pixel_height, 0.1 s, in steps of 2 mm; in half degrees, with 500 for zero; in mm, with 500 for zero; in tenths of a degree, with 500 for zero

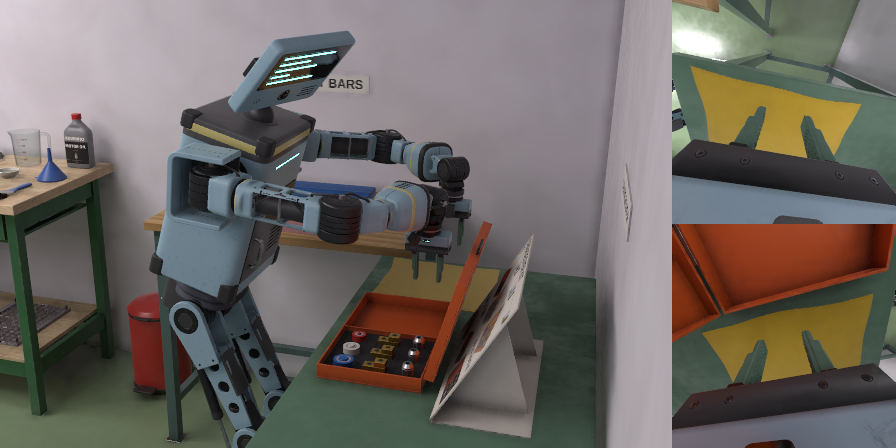R 237 781 1921, 1 100 5, -95 0 32, 50. L 327 776 2183, -2 100 -6, 94 0 -33, 50. Base. Camera 1739, 0 32 95, 100 0 0

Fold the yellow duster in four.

R427280471 L447244473500499500500 B500500500
